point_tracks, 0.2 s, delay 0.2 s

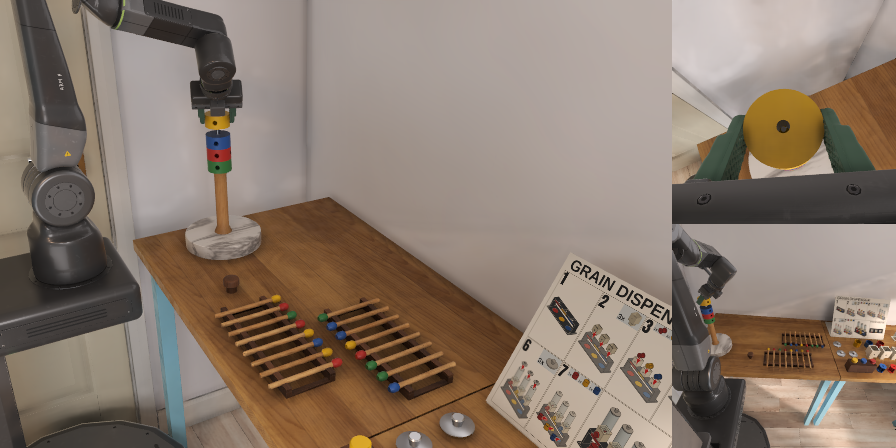R -278 -250 1563, -15 38 91, 98 -7 19, 57. Camera 800, 2 -90 -44
0: (215.4, 87.4, 1.454)
1: (199.5, 116.8, 1.556)
2: (232.6, 115.7, 1.570)

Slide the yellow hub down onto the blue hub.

0: (215.7, 92.0, 1.458)
1: (202.0, 120.9, 1.562)
2: (230.6, 119.8, 1.574)
